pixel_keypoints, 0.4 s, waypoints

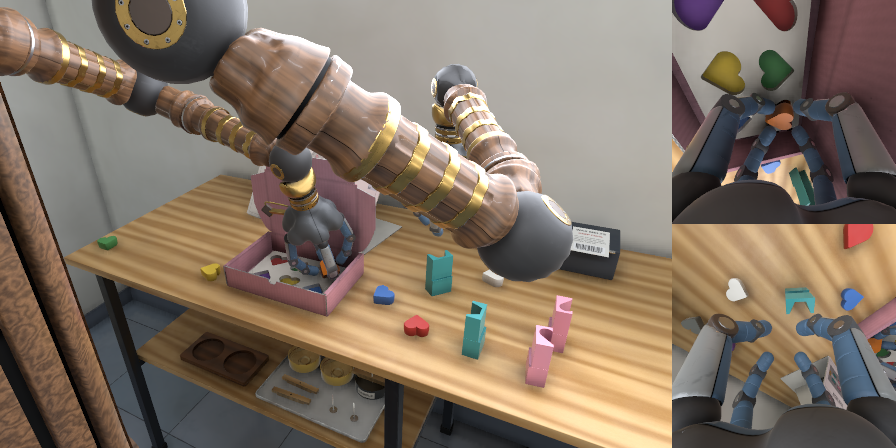R 232 -7 1018, 4 88 47, -87 -20 44, 55, tips 0 -38 179, 37 0 179, 0 37 179, -37 0 179. L -21 89 1079, 23 74 63, -33 -55 77, 44, tips 0 32 179, 31 0 179, 0 -32 179, -31 0 179. Base. Camera 1425, -4 -88 -47

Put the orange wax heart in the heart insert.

R610415500624499499587489501t500500499i500500500m500500500r500500500 L477501496486546496494570502t500497499i497500500m500503500r503500500 B500500500
